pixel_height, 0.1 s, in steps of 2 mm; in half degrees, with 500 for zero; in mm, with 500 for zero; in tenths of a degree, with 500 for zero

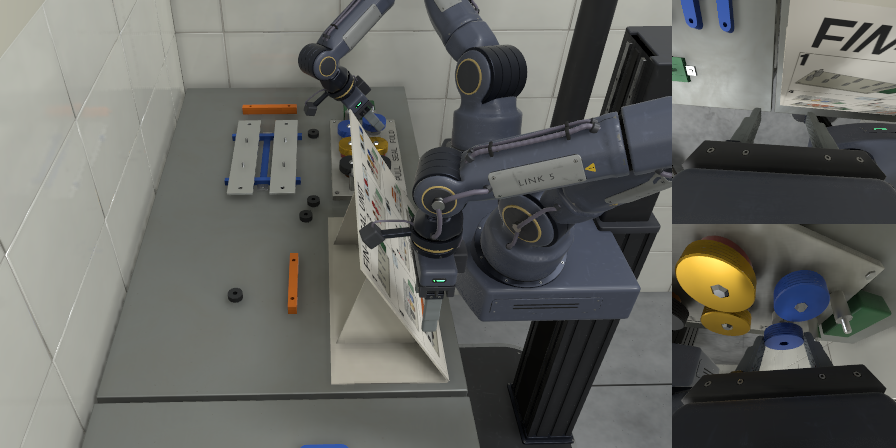R 90 833 1354, 56 79 25, -41 0 91, 56. L 134 715 653, 0 100 0, -3 0 100, 65. Base. Camera 1759, 0 65 76, 100 0 0

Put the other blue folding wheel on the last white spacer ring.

R371120460500500500490 L425303522 B500500500
